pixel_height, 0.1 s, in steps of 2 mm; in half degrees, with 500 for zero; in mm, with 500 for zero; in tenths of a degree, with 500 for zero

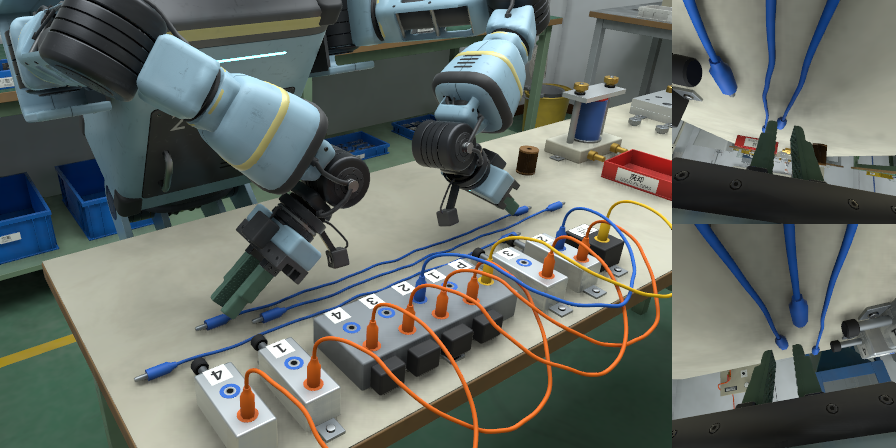R -130 442 626, -63 65 -42, 55 0 -83, 22. L 290 443 919, 63 65 43, -56 -1 83, 17. Base. Camera 1274, 1 47 88, 100 -1 0

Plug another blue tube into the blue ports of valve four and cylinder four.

R220310411 L509206410500500500500 B500500500
